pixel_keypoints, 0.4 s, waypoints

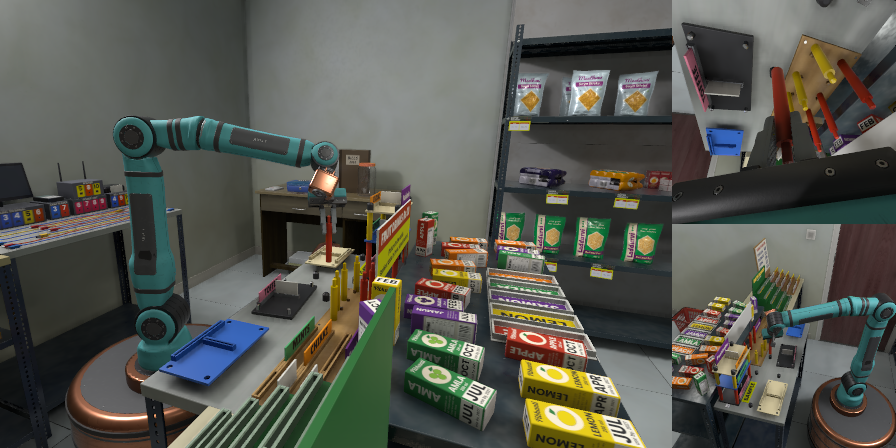R -21 17 1065, 6 98 -21, 99 -3 16, 17. Base. Camera 458, 1 -97 -24

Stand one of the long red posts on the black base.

R456462531454518534461519531 B500500500
